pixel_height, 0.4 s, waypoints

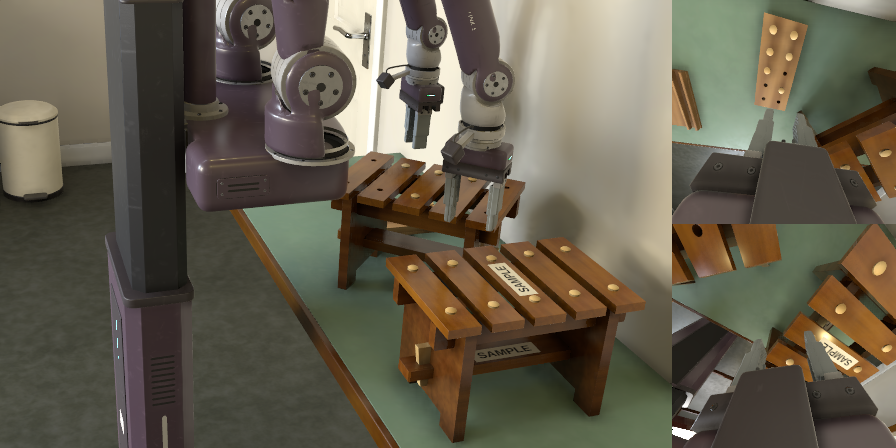R 240 589 1325, 0 100 1, 91 0 -42, 56. L 194 637 1805, -1 100 -1, 33 0 -94, 30. Base. Camera 842, 2 42 91, 100 -5 0

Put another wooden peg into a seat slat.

R470215253500500500500 L412197052501500499500 B500500500
